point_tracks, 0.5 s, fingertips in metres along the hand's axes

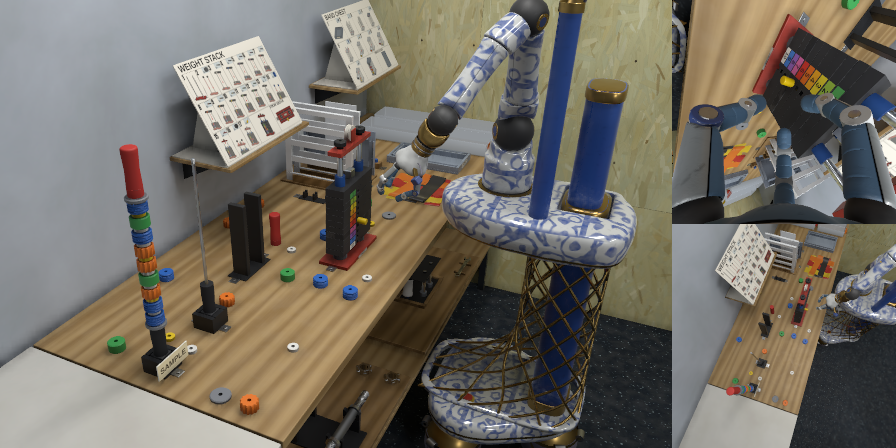R 148 -93 1753, -47 66 59, -77 -63 9, 43, tips 0 -30 146, 26 15 147, -25 15 147. Base. Camera 955, 0 -89 -46
0: (413.4, 157.1, 1.681)
1: (398.5, 196.2, 1.750)
2: (380.4, 181.5, 1.755)
3 thumb: (0.000, -0.030, 0.146)
4 index: (0.026, 0.015, 0.147)
5 middle: (-0.025, 0.015, 0.147)
base: (0.000, 0.000, 0.000)

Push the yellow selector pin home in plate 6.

0: (416.1, 147.9, 1.630)
1: (406.2, 192.9, 1.696)
2: (376.6, 169.1, 1.705)
3 thumb: (0.000, -0.048, 0.147)
4 index: (0.041, 0.024, 0.147)
5 middle: (-0.042, 0.024, 0.146)
